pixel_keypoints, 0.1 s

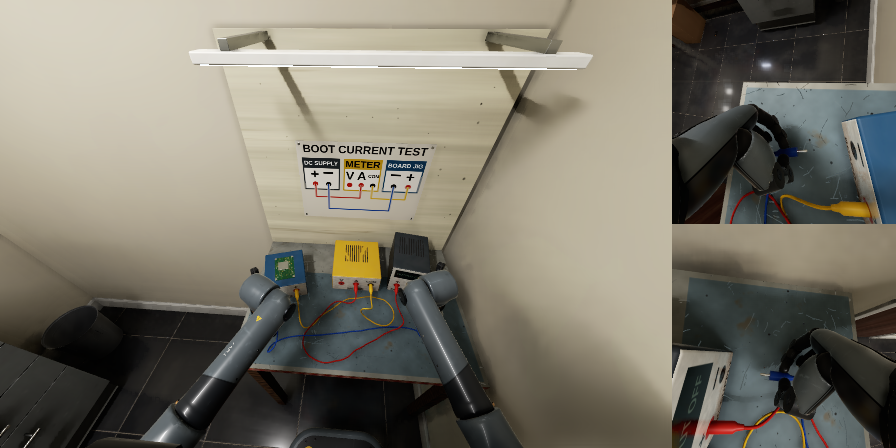R 256 287 731, -40 32 86, 65 76 1, 0, tips 17 34 108, 25 55 109, 6 45 63, -14 43 57. L -183 306 710, 42 37 83, 65 -76 1, 0, tips 17 -34 108, 25 -55 110, 6 -45 63, -14 -43 56. Base. Camera 744, 0 -73 -68

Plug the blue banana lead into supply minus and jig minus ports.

R605620520573616516579626516t502506498i500494497m500500500r500500500 L415628525445627521440637520t502495498i500506497m500500500r500500500 B500500500
